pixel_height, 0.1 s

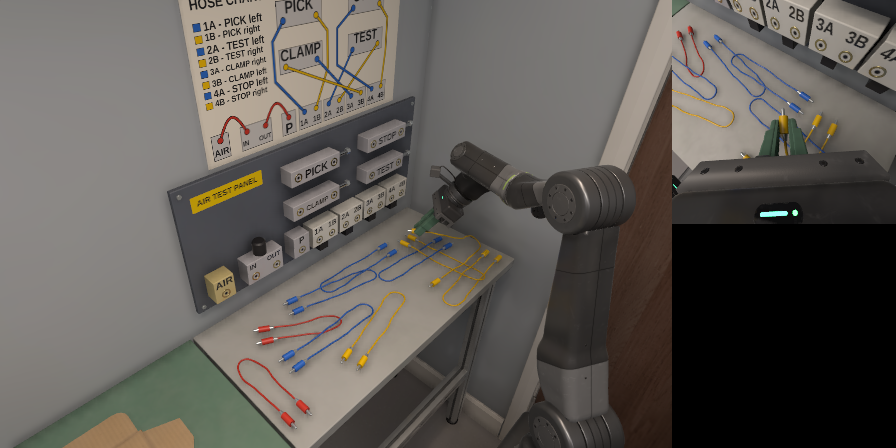R 219 690 974, -61 79 6, 10 1 99, 12. Base. Camera 804, 0 57 82, 100 0 0

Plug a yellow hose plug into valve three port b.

R412218125501534500488 B500500500
